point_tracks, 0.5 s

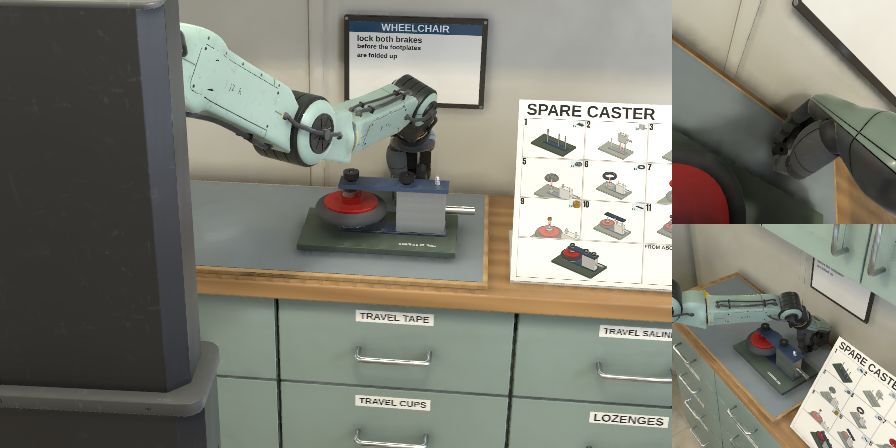R 122 -51 2071, 0 90 43, 13 -43 89, 20, tips 20 34 149, 31 73 151, 8 74 150, -13 48 80. Base. Camera 1788, 0 -90 -43
0: (402.7, 134.5, 2.019)
1: (400.4, 199.7, 2.052)
2: (402.1, 190.8, 2.089)
3: (0.020, 0.034, 0.149)
4: (0.031, 0.073, 0.151)
5: (0.008, 0.074, 0.150)
6: (-0.013, 0.048, 0.080)
base: (0.000, 0.000, 0.000)

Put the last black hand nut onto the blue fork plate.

0: (403.0, 126.3, 2.011)
1: (401.1, 190.1, 2.052)
2: (402.1, 184.9, 2.074)
3: (0.020, 0.043, 0.146)
4: (0.030, 0.070, 0.149)
5: (0.008, 0.070, 0.149)
6: (-0.013, 0.049, 0.075)
